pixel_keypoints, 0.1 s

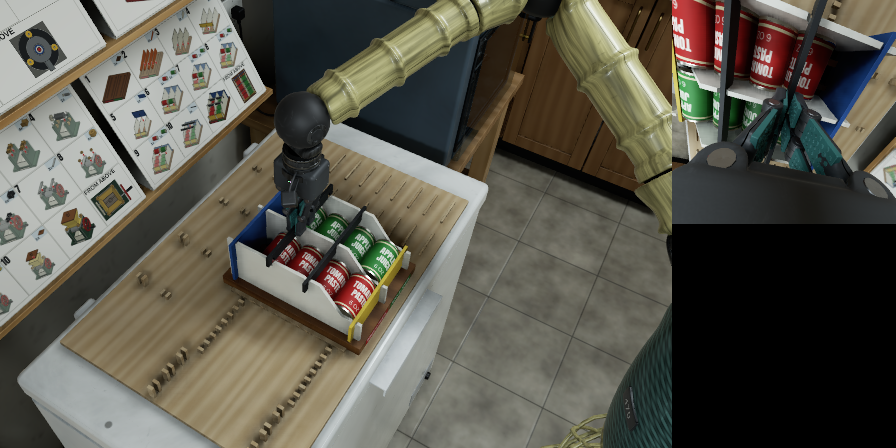R -63 -9 1177, -5 65 75, -86 -41 30, 5. Camera 1884, 4 -66 -75

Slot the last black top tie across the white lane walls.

R465426505469500505459492504
